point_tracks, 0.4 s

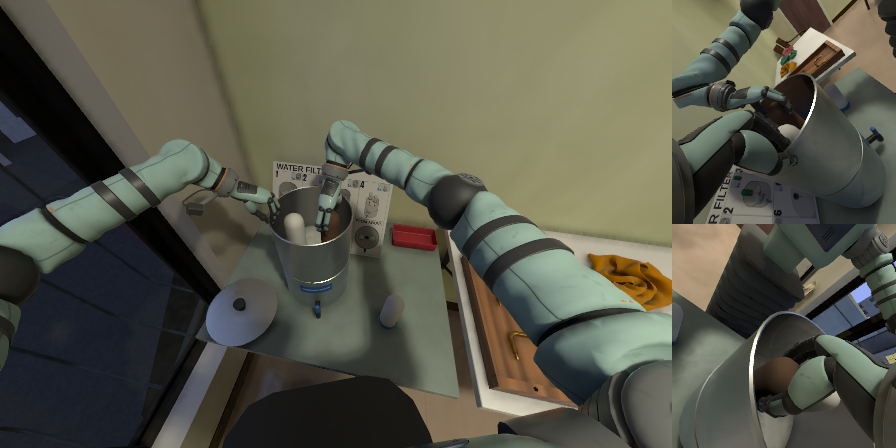R -16 -6 589, -2 69 73, -42 65 -63, 48, tips 14 8 105, 18 69 105, 3 69 105. L -164 -11 553, 13 66 74, -98 20 -2, 0, tips 13 -35 104, 18 -44 105, 3 -44 105. Base. Camera 727, 1 -68 -73
0: (328.9, 183.6, 0.502)
1: (334.4, 212.8, 0.610)
2: (323.1, 229.5, 0.568)
3: (0.014, 0.008, 0.105)
4: (0.018, 0.069, 0.105)
5: (0.003, 0.069, 0.105)
10: (248.5, 179.6, 0.465)
11: (264.5, 219.5, 0.553)
12: (272.5, 217.8, 0.554)
13: (0.013, -0.035, 0.104)
14: (0.018, -0.044, 0.105)
15: (0.003, -0.044, 0.105)
base: (0.000, 0.000, 0.000)

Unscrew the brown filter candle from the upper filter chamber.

0: (328.2, 184.2, 0.502)
1: (339.4, 214.3, 0.607)
2: (317.8, 228.3, 0.572)
3: (0.013, 0.005, 0.105)
4: (0.018, 0.073, 0.105)
5: (0.003, 0.072, 0.105)
10: (248.7, 179.5, 0.464)
11: (264.7, 219.4, 0.553)
12: (272.6, 217.7, 0.553)
13: (0.018, -0.073, 0.078)
14: (0.016, -0.017, 0.087)
15: (0.005, -0.025, 0.092)
base: (0.000, 0.000, 0.001)
